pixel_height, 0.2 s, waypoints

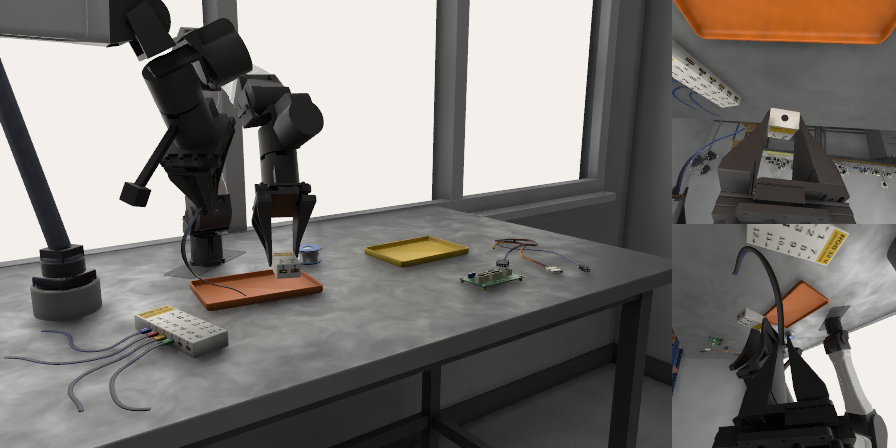R -175 154 791, 16 81 57, -97 1 25, 9. L -84 250 880, 9 86 -51, 97 3 23, 35. Camera 336, 0 22 98, 100 1 0

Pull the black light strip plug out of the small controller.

R207207183500500500491 L312290048500469497490
